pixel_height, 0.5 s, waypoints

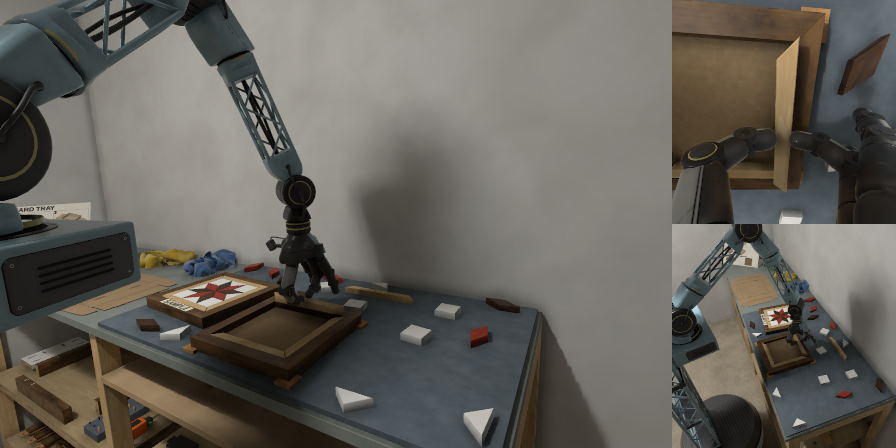R -94 352 913, 2 100 4, 53 -5 85, 14, tips 0 -21 158, 30 98 175, 0 16 160, -30 98 176. Base. Camera 420, -1 17 98, 100 4 0

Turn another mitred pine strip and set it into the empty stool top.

R304302059500500500486t500506497i500500500m500492496r500501500 B500500500
